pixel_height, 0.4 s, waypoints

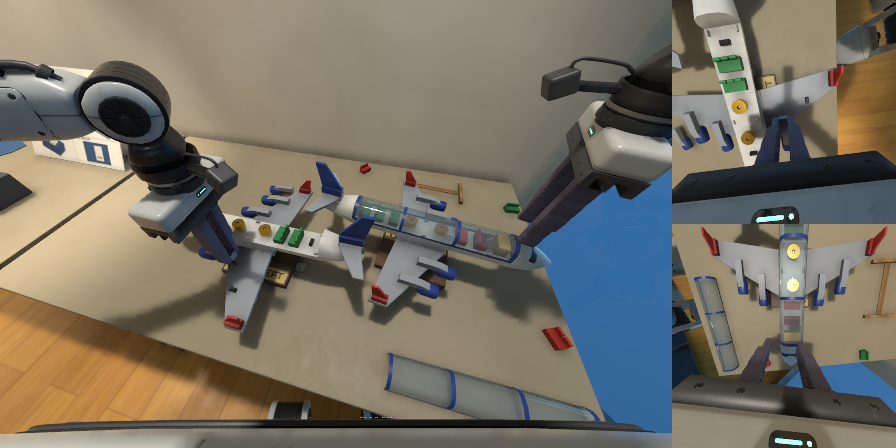R 312 273 235, 0 100 0, 49 0 87, 45. L -202 347 234, 0 100 0, -25 0 -97, 13. Base. Head 0 49. Camera 474, 0 75 66, 100 0 0

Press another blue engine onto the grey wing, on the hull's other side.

R529225200 L228254117500500500487 B500500500 E500500
